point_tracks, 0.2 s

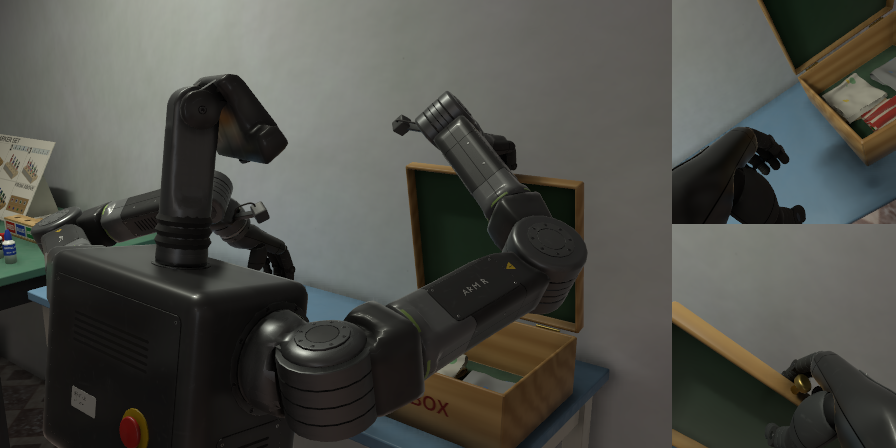R 270 -65 1262, 27 80 54, 59 -58 57, 39, tips 15 20 125, 24 73 126, 6 74 125, -10 40 66, -22 39 59. L -117 125 1295, 9 98 18, -64 20 -74, 52, tips 15 -13 124, 21 -80 126, 4 -81 126, -13 -81 122, -27 -82 109. Base. Camera 615, -1 -97 -25
0: (475.3, 127.8, 1.197)
1: (478.5, 195.6, 1.245)
2: (493.9, 177.5, 1.278)
3: (0.015, 0.020, 0.125)
4: (0.024, 0.073, 0.126)
5: (0.006, 0.074, 0.125)
6: (-0.010, 0.040, 0.066)
7: (-0.022, 0.039, 0.059)
10: (263.9, 227.2, 1.273)
11: (256.8, 296.7, 1.268)
12: (284.8, 286.1, 1.322)
13: (0.015, -0.013, 0.124)
14: (0.021, -0.080, 0.126)
15: (0.004, -0.081, 0.126)
16: (-0.013, -0.081, 0.122)
17: (-0.027, -0.082, 0.109)
base: (0.000, 0.000, 0.000)

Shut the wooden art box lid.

0: (471.2, 129.7, 1.188)
1: (475.5, 197.3, 1.237)
2: (490.6, 178.9, 1.270)
5: (0.006, 0.073, 0.125)
7: (-0.021, 0.039, 0.059)
10: (264.1, 227.3, 1.273)
11: (256.9, 296.8, 1.268)
12: (285.0, 286.2, 1.322)
14: (0.021, -0.081, 0.126)
